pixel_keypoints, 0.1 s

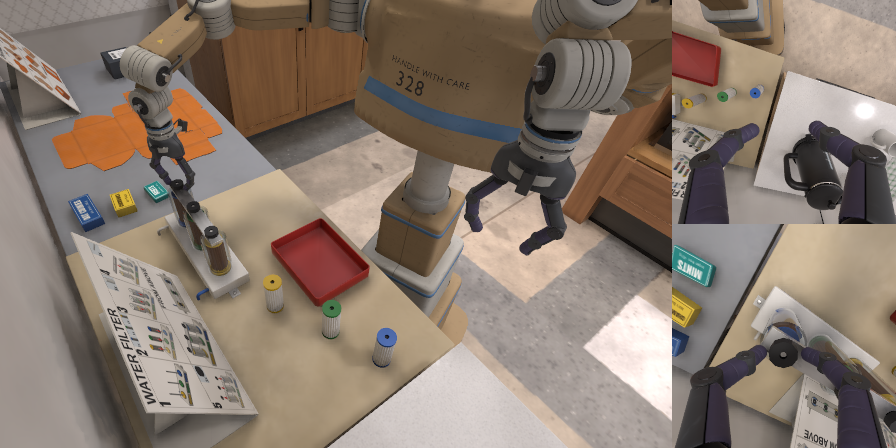R -404 -105 1066, -4 69 72, 93 28 -22, 37, tips 0 -27 146, 0 26 146. L 232 15 586, -3 69 72, 83 42 -37, 54, tips 0 35 146, 0 -35 147. Base. Camera 888, 4 -69 -72

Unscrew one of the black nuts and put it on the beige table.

R329380501336429510348449492t500500500i500500500 L696413500692532499637496501t500500500i500500500 B500500500
